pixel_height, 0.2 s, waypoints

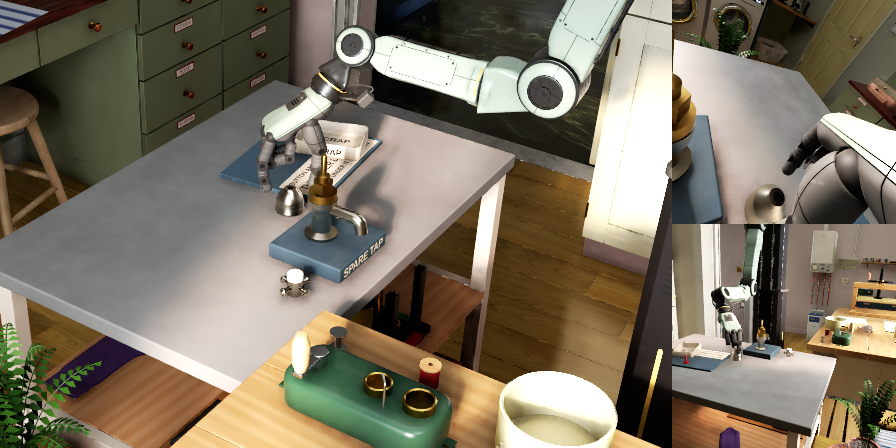R -37 973 1716, 2 99 -11, -97 0 -23, 41, tips 19 14 149, 19 96 150, 8 52 82, -13 49 72. Base. Camera 1029, 2 52 85, 100 -5 0

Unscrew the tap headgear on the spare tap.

R289166086500512499502t500499500i500502500m500500507r500499506 B500500500
